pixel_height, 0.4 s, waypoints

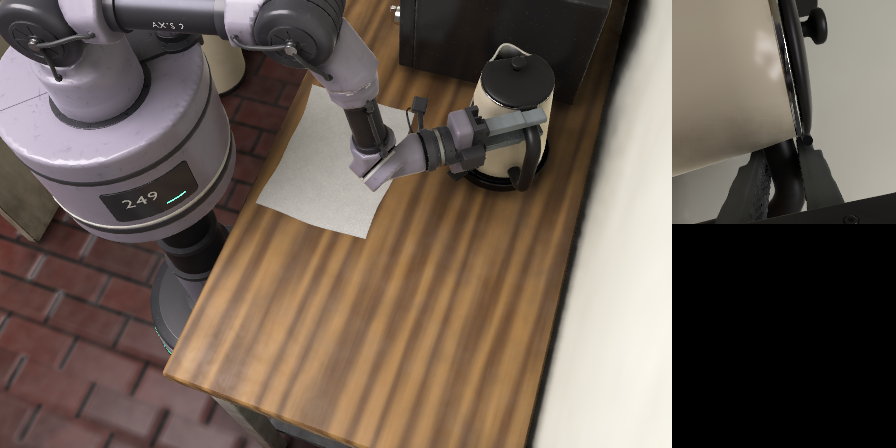R 257 906 646, 97 0 24, 0 -100 2, 25. Camera 1100, -6 88 46, 100 7 0

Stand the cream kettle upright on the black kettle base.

R534123193502500501522
